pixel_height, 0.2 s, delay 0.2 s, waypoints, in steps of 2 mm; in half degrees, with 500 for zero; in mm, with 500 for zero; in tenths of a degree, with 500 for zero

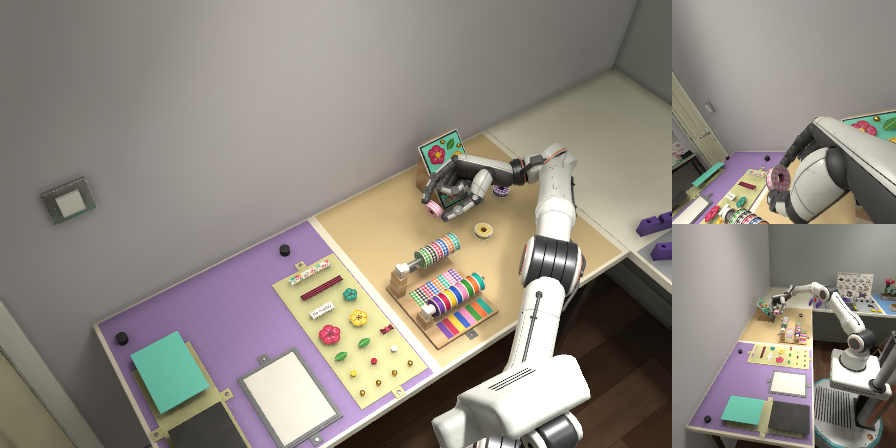R 238 1191 1052, -69 43 -58, -69 -14 71, 24, tips 21 34 177, 21 97 178, 9 64 89, -15 61 79, -31 59 72. Base. Camera 2147, 0 77 64, 100 0 0

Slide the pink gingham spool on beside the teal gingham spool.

R465219460476514511486t501510498i501491498m500500501r500500500l501499501 B500500500
